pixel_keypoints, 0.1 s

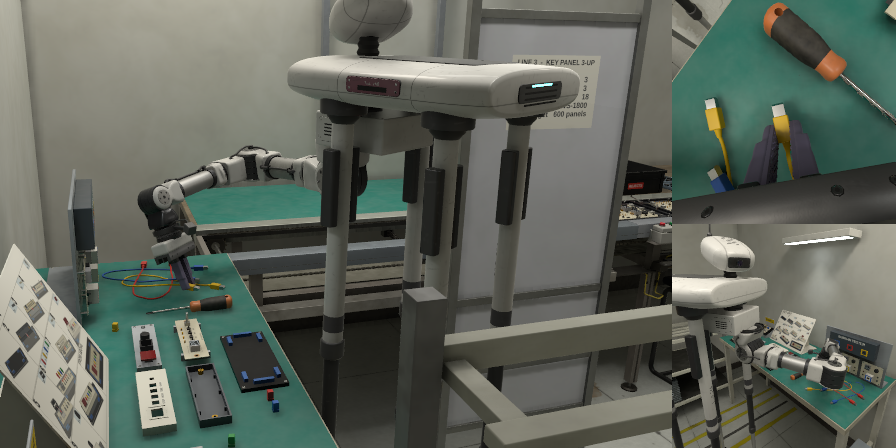R -374 149 1705, 33 93 14, -35 26 -90, 14. Base. Camera 677, 3 -96 -28

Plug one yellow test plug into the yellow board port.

R332509501351574493346577501 B500500500
